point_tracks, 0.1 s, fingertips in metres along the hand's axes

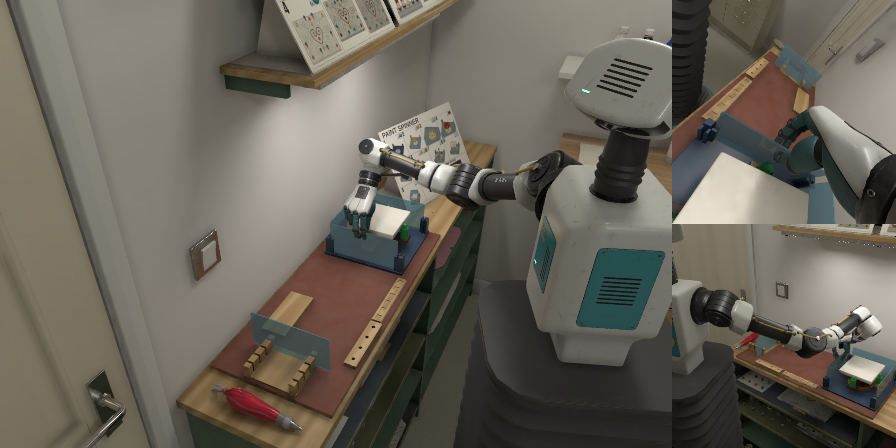R 80 27 1540, 0 89 45, -46 40 -79, 7, tips 15 35 124, 23 57 125, 7 58 126, -10 43 56, -22 42 51. Base. Camera 970, -1 -84 -54
0: (363.6, 194.3, 1.486)
1: (364.5, 230.3, 1.550)
2: (360.5, 234.1, 1.529)
3 thumb: (0.015, 0.035, 0.124)
4 index: (0.023, 0.057, 0.125)
5 middle: (0.007, 0.058, 0.126)
6 ring: (-0.010, 0.043, 0.056)
7 little: (-0.022, 0.042, 0.051)
base: (0.000, 0.000, 0.000)

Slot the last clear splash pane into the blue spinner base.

0: (363.7, 194.3, 1.486)
1: (364.7, 230.0, 1.552)
2: (360.3, 234.3, 1.527)
3 thumb: (0.015, 0.034, 0.124)
4 index: (0.023, 0.060, 0.126)
5 middle: (0.007, 0.060, 0.126)
6 ring: (-0.010, 0.041, 0.062)
7 little: (-0.021, 0.040, 0.056)
